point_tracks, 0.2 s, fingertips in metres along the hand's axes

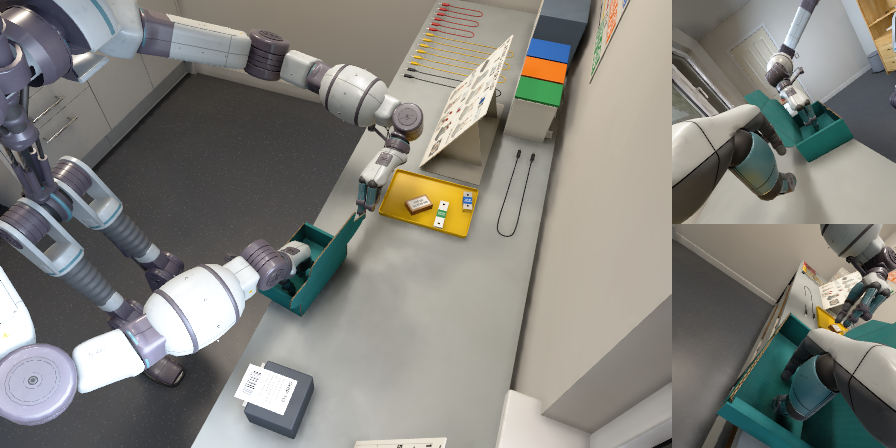R -103 144 1252, 6 65 76, 49 -68 54, 16, tips 21 32 154, 23 82 154, 9 54 93. L 84 -39 1280, -15 86 50, 45 -38 80, 19, tips 21 -30 153, 23 -86 154, 9 -54 92. Base. Camera 1878, -1 -61 -79
0: (289.6, 250.3, 1.161)
1: (291.9, 283.2, 1.243)
2: (299.3, 273.1, 1.262)
3 thumb: (0.021, 0.032, 0.154)
4 index: (0.023, 0.082, 0.154)
5 middle: (0.009, 0.054, 0.093)
10: (375.2, 167.3, 1.221)
11: (369.4, 205.7, 1.296)
12: (363.5, 211.0, 1.264)
13 thumb: (0.021, -0.030, 0.153)
14 index: (0.023, -0.086, 0.154)
15 middle: (0.009, -0.054, 0.092)
base: (0.000, 0.000, 0.000)

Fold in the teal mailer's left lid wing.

0: (288.8, 255.1, 1.173)
1: (290.7, 287.5, 1.254)
2: (298.6, 276.6, 1.275)
3 thumb: (0.029, 0.031, 0.154)
4 index: (0.023, 0.084, 0.155)
5 middle: (0.009, 0.055, 0.092)
10: (380.9, 177.7, 1.208)
11: (373.4, 216.1, 1.282)
12: (367.9, 221.6, 1.249)
13 thumb: (0.022, -0.031, 0.153)
